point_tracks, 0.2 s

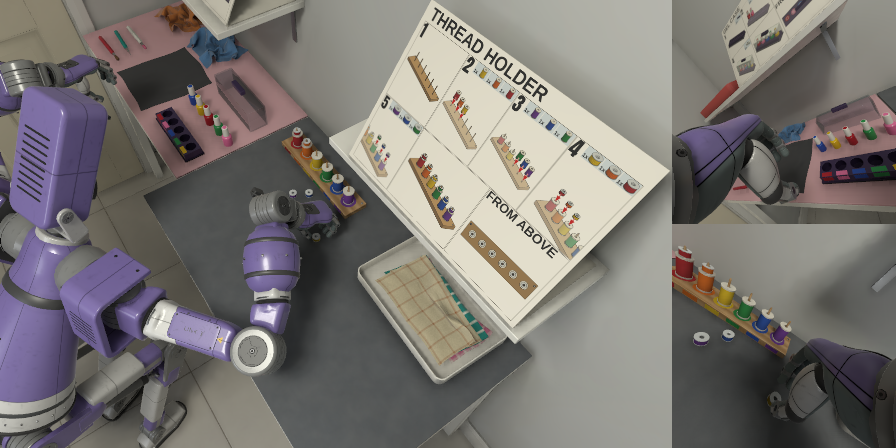R -51 16 1252, 3 55 84, 84 -46 27, 27, tips 15 26 125, 21 67 125, 4 68 125, -13 68 122. L -598 -351 1301, 16 28 95, -44 88 -18, 40, tips 15 -19 124, 21 -74 126, 4 -74 125, -13 -74 122. Base. Camera 1081, 0 -56 -83
0: (311.3, 201.4, 1.152)
1: (306.6, 233.8, 1.246)
2: (322.6, 225.0, 1.259)
3: (0.015, 0.026, 0.125)
4: (0.021, 0.067, 0.125)
5: (0.004, 0.068, 0.125)
6: (-0.013, 0.068, 0.122)
10: (74.0, 60.7, 1.188)
11: (98.1, 97.3, 1.296)
12: (110.3, 78.1, 1.307)
13: (0.015, -0.019, 0.124)
14: (0.021, -0.074, 0.126)
15: (0.004, -0.074, 0.125)
16: (-0.013, -0.074, 0.122)
base: (0.000, 0.000, 0.000)

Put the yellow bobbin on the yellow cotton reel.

0: (311.4, 202.4, 1.155)
1: (306.6, 234.7, 1.249)
2: (322.7, 225.9, 1.262)
4: (0.021, 0.067, 0.126)
5: (0.004, 0.067, 0.125)
10: (74.0, 60.7, 1.188)
11: (98.2, 97.3, 1.296)
12: (110.3, 78.2, 1.307)
13: (0.015, -0.020, 0.124)
14: (0.021, -0.073, 0.125)
